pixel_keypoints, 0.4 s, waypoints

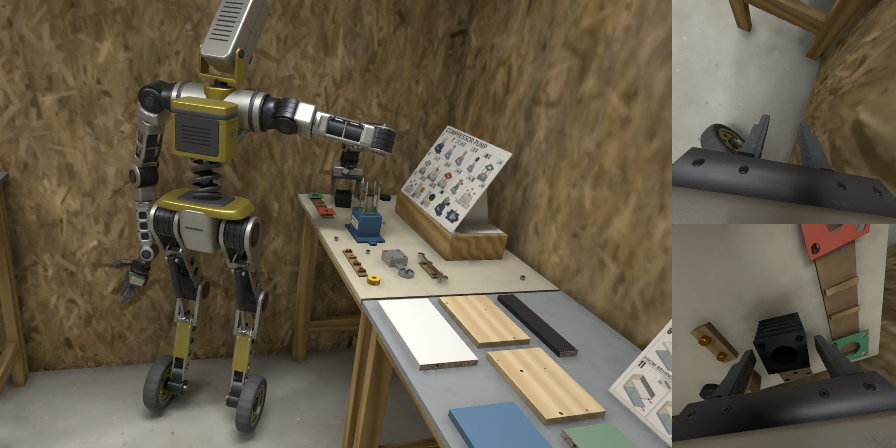R 31 -122 1955, -13 83 55, -99 -7 -12, 82. L -802 276 1879, -53 83 18, -38 -42 83, 40. Base. Camera 1448, 11 -92 -36

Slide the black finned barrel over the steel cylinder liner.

R511413501520455501494452501 L303569500 B500500500
